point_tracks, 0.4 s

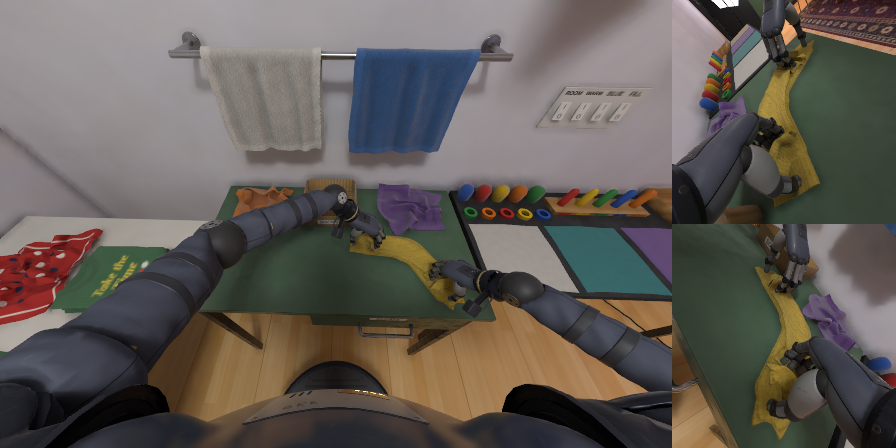R 315 186 663, 0 62 79, -46 -70 55, 56, tips 15 11 124, 21 83 125, 4 82 125, -13 82 122, -27 85 109. L 98 66 757, 0 61 79, -99 -8 6, 56, tips 15 -11 124, 21 -83 125, 4 -82 125, -13 -83 121, -27 -84 109. Base. Head 0 52. Camera 1457, 0 -62 -79
0: (459.2, 267.2, 0.568)
1: (450.9, 297.2, 0.642)
2: (432.5, 275.3, 0.684)
3: (0.015, 0.011, 0.124)
4: (0.021, 0.083, 0.125)
5: (0.004, 0.082, 0.125)
6: (-0.013, 0.082, 0.122)
7: (-0.027, 0.085, 0.109)
10: (368.2, 220.3, 0.662)
11: (352.8, 241.5, 0.760)
12: (375.4, 243.3, 0.755)
13: (0.015, -0.011, 0.124)
14: (0.021, -0.083, 0.125)
15: (0.004, -0.082, 0.125)
16: (-0.013, -0.083, 0.121)
17: (-0.027, -0.084, 0.109)
base: (0.000, 0.000, 0.000)
head: (-0.001, 0.907)

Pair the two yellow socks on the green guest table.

0: (460.4, 269.1, 0.565)
1: (452.0, 299.0, 0.639)
2: (433.4, 276.8, 0.680)
3: (0.015, 0.012, 0.124)
6: (-0.013, 0.083, 0.122)
7: (-0.028, 0.084, 0.109)
10: (366.2, 220.2, 0.663)
11: (351.1, 241.3, 0.760)
12: (373.7, 243.2, 0.755)
16: (-0.013, -0.082, 0.122)
17: (-0.027, -0.085, 0.109)
head: (0.001, 0.907)
